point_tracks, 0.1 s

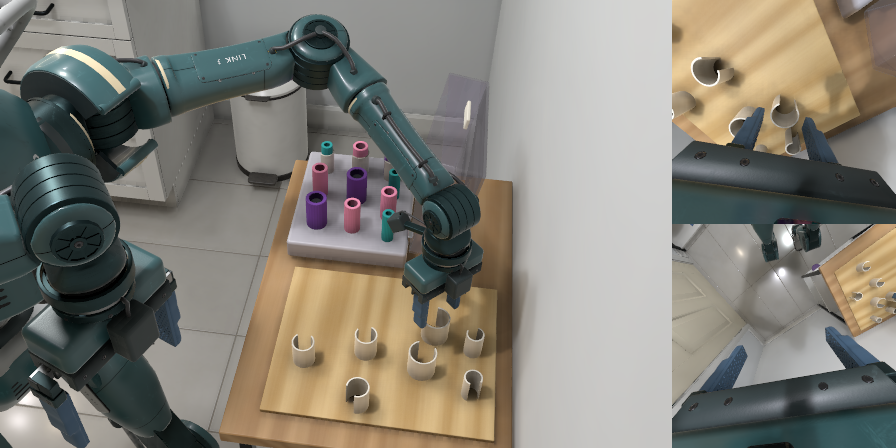R -184 136 701, 0 70 72, 52 -61 59, 110. L 153 129 1221, 0 69 72, 82 -41 40, 54. Base. Camera 1040, 0 -70 -72
0: (92.7, 291.2, 0.615)
1: (69.3, 436.7, 0.663)
2: (170.8, 327.3, 0.740)
10: (443.7, 255.2, 1.135)
11: (454.6, 297.1, 1.236)
12: (416.9, 319.1, 1.206)
base: (0.000, 0.000, 0.000)

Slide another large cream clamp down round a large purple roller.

0: (92.8, 291.4, 0.615)
1: (69.4, 436.9, 0.663)
2: (170.9, 327.5, 0.740)
10: (443.6, 260.4, 1.143)
11: (454.5, 301.6, 1.244)
12: (417.0, 323.6, 1.214)
